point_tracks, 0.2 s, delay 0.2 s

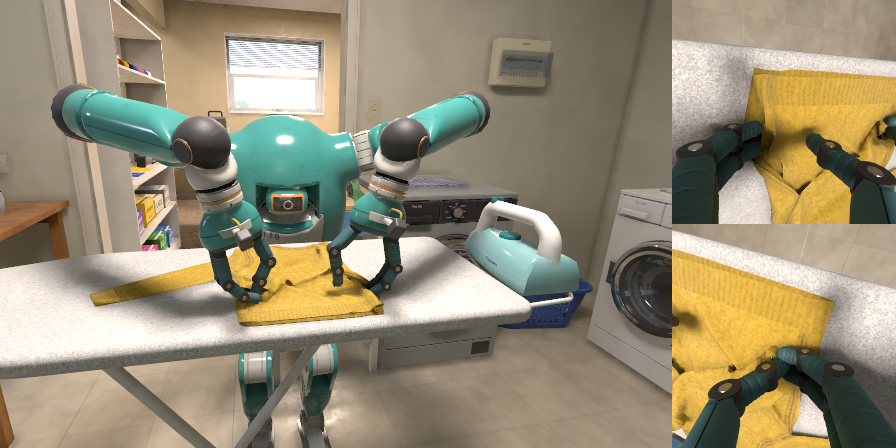R -129 105 587, 19 89 40, -82 37 -43, 0, tips 0 -3 144, 12 2 146, -12 5 147. L 34 94 617, -29 93 21, -93 -23 -27, 44, tips 0 31 145, 12 -30 147, -12 -30 146. Camera 1165, 2 -96 -28
0: (228.4, 221.3, 0.539)
1: (257.9, 287.2, 0.592)
2: (246.2, 293.0, 0.583)
3: (0.000, -0.003, 0.144)
4: (0.012, 0.002, 0.146)
5: (-0.012, 0.005, 0.147)
10: (379.1, 211.8, 0.592)
11: (337.6, 276.6, 0.609)
12: (373.6, 284.1, 0.626)
13: (0.000, 0.031, 0.145)
14: (0.012, -0.030, 0.147)
15: (-0.012, -0.030, 0.146)

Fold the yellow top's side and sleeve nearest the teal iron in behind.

0: (224.0, 222.6, 0.538)
1: (254.0, 288.5, 0.591)
2: (242.2, 294.3, 0.582)
3: (0.000, 0.020, 0.129)
4: (0.012, -0.017, 0.134)
5: (-0.012, -0.018, 0.134)
10: (379.2, 213.0, 0.593)
11: (337.5, 277.7, 0.609)
12: (373.7, 285.2, 0.627)
15: (-0.012, -0.031, 0.146)
